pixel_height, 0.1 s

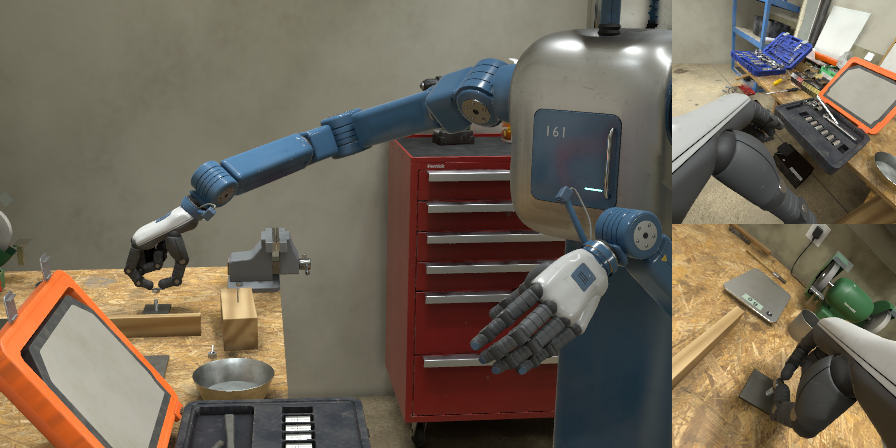R -409 639 1950, -6 100 0, -99 -6 -9, 1, tips 24 50 155, 26 80 158, 9 64 89, -14 61 79, -31 59 72. L 252 515 1373, -72 66 22, 30 1 95, 136, tips 21 15 175, 30 -148 177, 6 -149 178, -18 -150 173, -40 -147 146. Camera 698, 0 24 97, 100 0 0

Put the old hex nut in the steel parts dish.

R158281084501496500499t501508496i501493496m500500500r500500500l501500500 L491327183500500500500
